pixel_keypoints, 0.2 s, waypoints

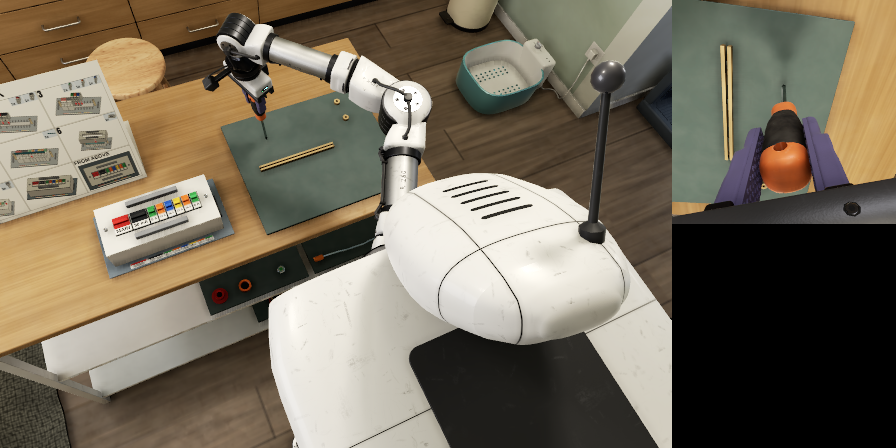R -191 -289 1179, 1 36 93, -70 -66 27, 31. Base. Camera 1118, 8 -44 -89

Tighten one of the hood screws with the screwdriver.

R407237442423301448410284447 B500500500
